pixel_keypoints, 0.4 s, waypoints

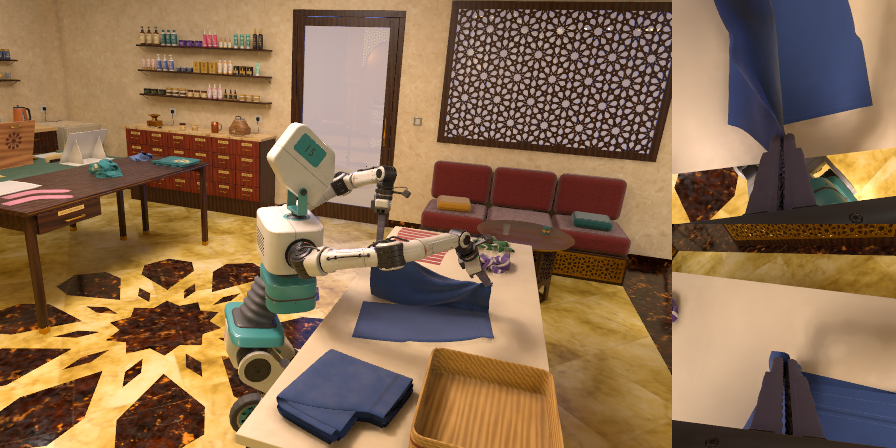R 553 212 1780, 54 63 56, -4 68 -73, 4. L 163 71 1828, -9 99 12, -20 10 -97, 3. Base. Camera 857, 5 -95 -30

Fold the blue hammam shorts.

R637574472649596476649604477 L545491483541540475541539481 B500500500
